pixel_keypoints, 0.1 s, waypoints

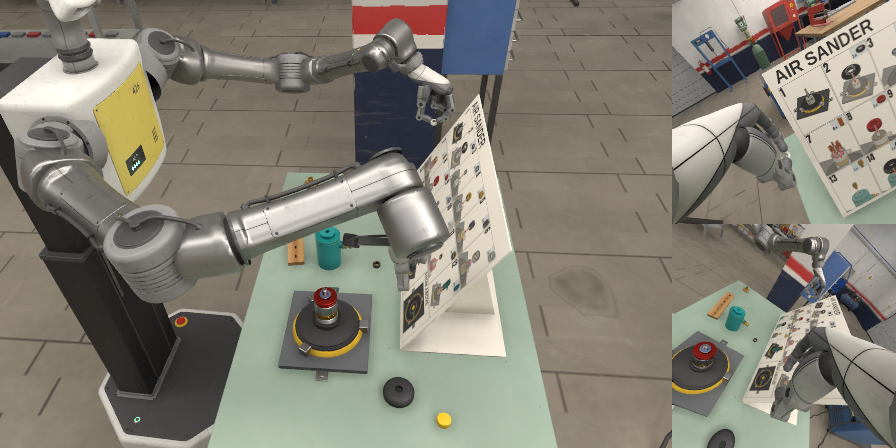R 117 83 890, 5 75 66, 20 -66 73, 15, tips 16 29 122, 17 73 124, 7 47 80, -11 44 71. L 255 -266 1352, 4 85 52, -99 -4 14, 3, tips 17 -36 122, 20 -63 124, 7 -48 68, -11 -46 60. Base. Camera 910, -4 -75 -66

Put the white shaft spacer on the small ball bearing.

R570492501566583499568558503t500500500i500500499m500500500r500500500 L599253467593325469599325469t501490496i501510495m500501500r500500500 B500500500
